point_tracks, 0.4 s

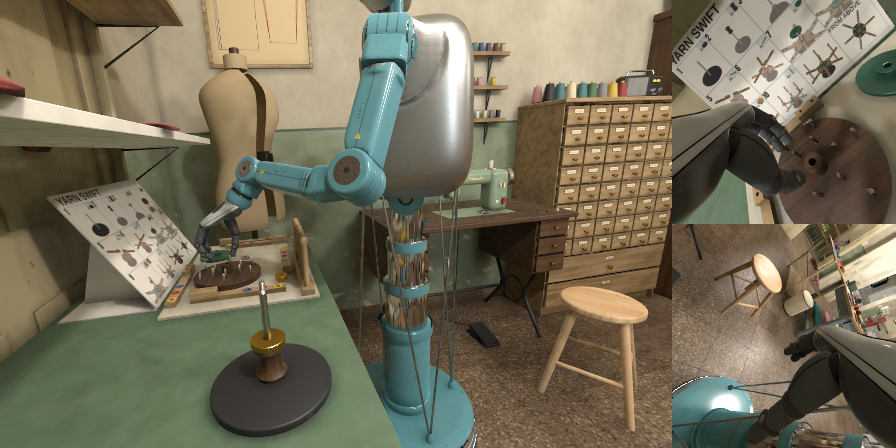R 279 23 1237, -4 100 -3, 98 3 -19, 96, tips 15 -12 123, 21 106 124, 4 106 125. L -291 73 800, 5 97 25, 98 -10 18, 38, tips 15 -21 124, 24 -73 125, 6 -74 125. Base. Camera 329, -5 -97 -24
0: (406.7, 198.6, 1.241)
1: (390.8, 228.4, 1.247)
2: (420.9, 229.5, 1.226)
3: (0.015, -0.012, 0.123)
4: (0.021, 0.106, 0.124)
5: (0.004, 0.106, 0.125)
10: (213.8, 205.6, 0.769)
11: (232.4, 250.6, 0.805)
12: (208.8, 253.1, 0.794)
13: (0.015, -0.021, 0.124)
14: (0.024, -0.073, 0.125)
15: (0.006, -0.074, 0.125)
base: (0.000, 0.000, 0.000)

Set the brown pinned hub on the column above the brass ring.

0: (406.8, 198.6, 1.240)
1: (390.8, 228.4, 1.247)
2: (421.0, 229.5, 1.225)
10: (218.5, 205.9, 0.790)
11: (236.4, 249.8, 0.824)
12: (213.2, 252.3, 0.814)
13: (0.015, -0.020, 0.124)
